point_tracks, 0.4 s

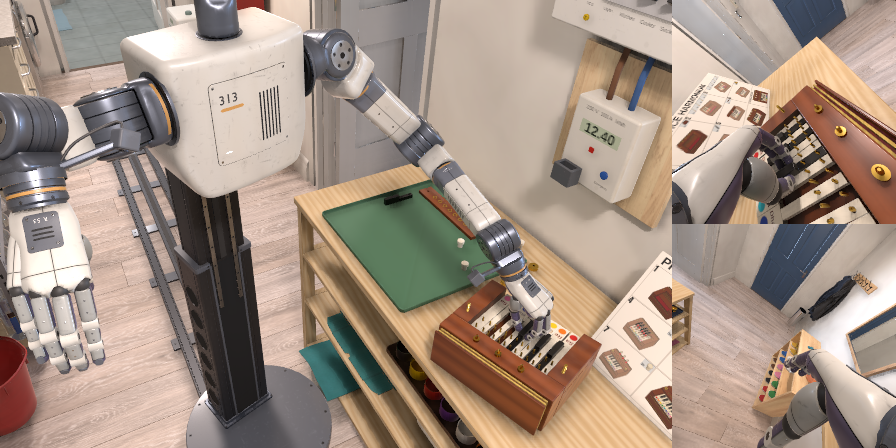R -283 108 639, 0 79 61, 37 57 -73, 96, tips 15 -12 123, 21 106 124, 4 106 125, -13 107 122, -28 104 102. L 417 235 1235, 7 76 64, -68 -43 59, 12, tips 14 -34 124, 23 -61 125, 6 -61 125, -10 -43 56, -22 -42 51. Base. Camera 1056, 0 -79 -61
0: (56.1, 235.8, 0.566)
1: (85.5, 284.0, 0.682)
2: (90.3, 354.8, 0.597)
3: (0.015, -0.012, 0.123)
4: (0.021, 0.106, 0.124)
5: (0.004, 0.106, 0.125)
6: (-0.013, 0.107, 0.122)
7: (-0.028, 0.104, 0.102)
10: (531.9, 292.0, 1.158)
11: (517.1, 325.3, 1.245)
12: (529.9, 333.2, 1.226)
13: (0.014, -0.034, 0.124)
14: (0.023, -0.061, 0.125)
15: (0.006, -0.061, 0.125)
16: (-0.010, -0.043, 0.056)
17: (-0.022, -0.042, 0.051)
base: (0.000, 0.000, 0.000)

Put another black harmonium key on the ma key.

0: (56.1, 235.7, 0.566)
1: (85.5, 283.9, 0.682)
2: (90.3, 354.7, 0.597)
10: (532.9, 288.7, 1.152)
11: (518.2, 322.5, 1.239)
12: (530.7, 330.2, 1.220)
14: (0.023, -0.060, 0.125)
16: (-0.010, -0.044, 0.056)
